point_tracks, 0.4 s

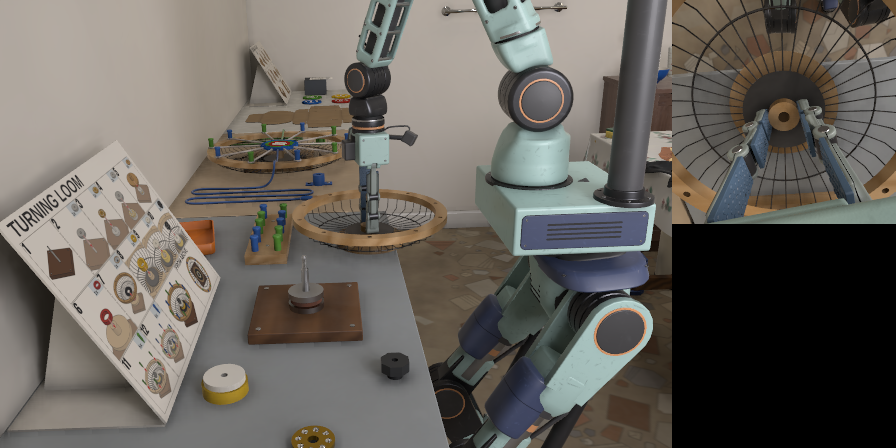R 68 -11 1315, 3 94 34, 20 33 -92, 34. Base. Camera 487, -3 -94 -34
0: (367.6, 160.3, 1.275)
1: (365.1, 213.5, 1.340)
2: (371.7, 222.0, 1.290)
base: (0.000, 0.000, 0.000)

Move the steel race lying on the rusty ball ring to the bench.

0: (367.6, 160.3, 1.275)
1: (363.0, 210.7, 1.358)
2: (374.1, 225.1, 1.273)
